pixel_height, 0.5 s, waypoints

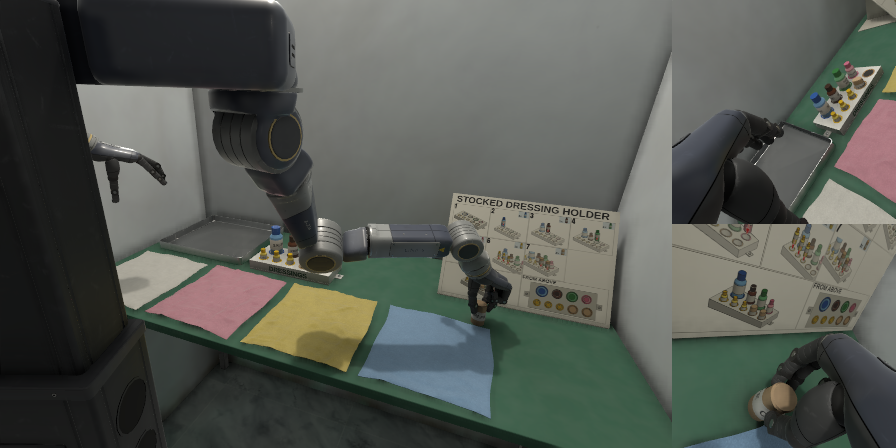R 376 492 732, 2 100 0, 90 -2 43, 23, tips 15 28 125, 24 66 125, 7 66 125, -10 41 63, -22 39 57. L -497 252 863, 20 97 16, -75 26 -61, 96, tips 15 12 123, 21 -106 124, 4 -106 125, -13 -107 122, -28 -104 102. Base. Camera 541, 1 36 93, 100 -3 0

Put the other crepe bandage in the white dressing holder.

R481301064500500500495t500502500i500498500m500498499r500500500l500500500 L139188289 B500500500
